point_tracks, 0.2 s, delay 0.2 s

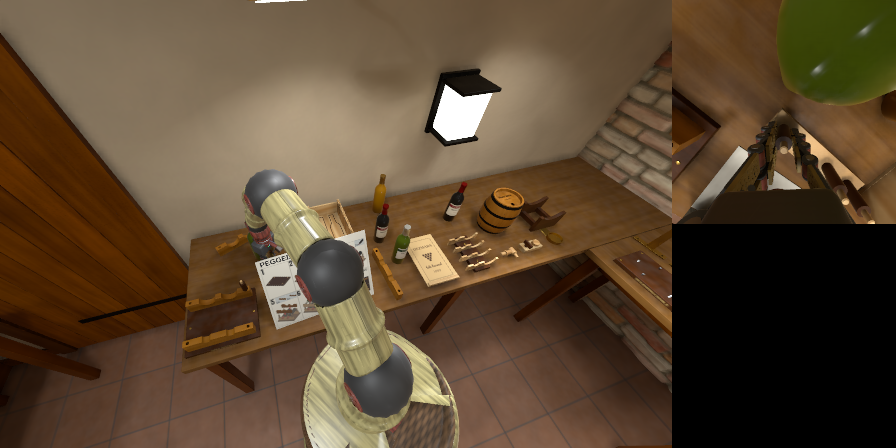R -286 171 1162, 0 65 76, 47 -67 57, 20. Base. Camera 1868, 0 -65 -76
0: (264.9, 245.7, 1.071)
1: (267.7, 264.9, 1.151)
2: (273.2, 258.1, 1.173)
base: (0.000, 0.000, 0.000)

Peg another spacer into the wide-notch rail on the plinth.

0: (263.9, 243.5, 1.058)
1: (268.2, 261.3, 1.144)
2: (271.0, 257.9, 1.155)
